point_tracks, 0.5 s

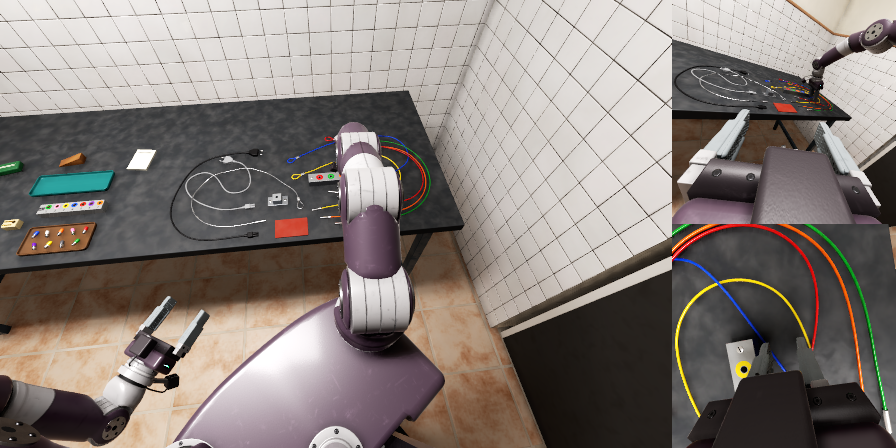R 128 -142 1017, 42 46 78, 10 83 -54, 36. L -343 196 650, 38 -74 56, 91 20 -36, 94. Camera 814, 0 -54 -84
0: (358.8, 162.4, 0.923)
1: (369.6, 177.5, 1.032)
2: (372.3, 189.4, 1.002)
10: (144.9, 362.2, 0.583)
11: (203.1, 317.1, 0.629)
12: (167.0, 301.6, 0.670)

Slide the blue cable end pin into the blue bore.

0: (372.7, 155.4, 0.904)
1: (372.3, 175.5, 1.018)
2: (372.8, 187.2, 0.987)
10: (145.1, 362.1, 0.583)
11: (203.3, 317.0, 0.630)
12: (167.2, 301.5, 0.670)
